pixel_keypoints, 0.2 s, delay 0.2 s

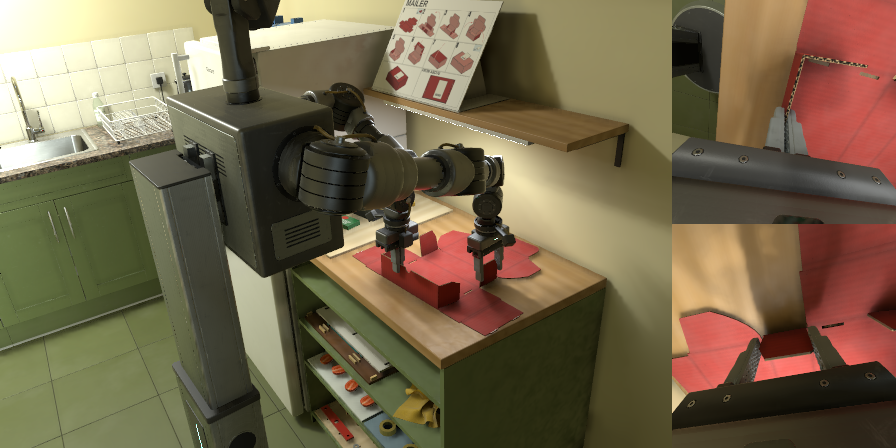R 406 124 1509, 14 88 46, -81 37 -46, 62. L 168 116 1533, 7 90 42, 82 -30 50, 3. Base. Camera 843, -8 -90 -43

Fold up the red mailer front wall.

R642511489657554492639576498 L559506502563563501560566504 B500500500
